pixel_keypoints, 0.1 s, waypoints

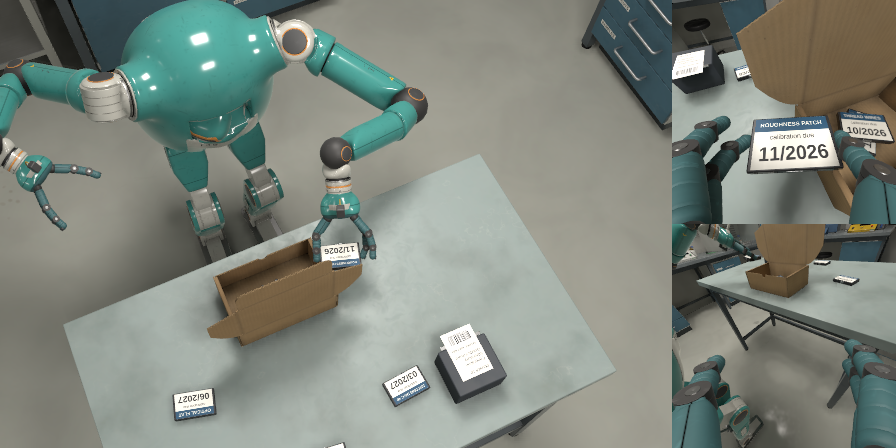R -617 -60 1852, 80 54 27, -44 83 -34, 126, tips 0 -75 146, 12 74 147, -12 74 147. L 18 68 1791, 8 97 23, -100 7 5, 101, tips 0 64 147, 12 -66 147, -12 -43 150. Base. Camera 2620, 1 -44 -90

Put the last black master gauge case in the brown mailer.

R197420501259424500226499500 L472478491453557490499551491t500495501i500500500m500509500 B500500500
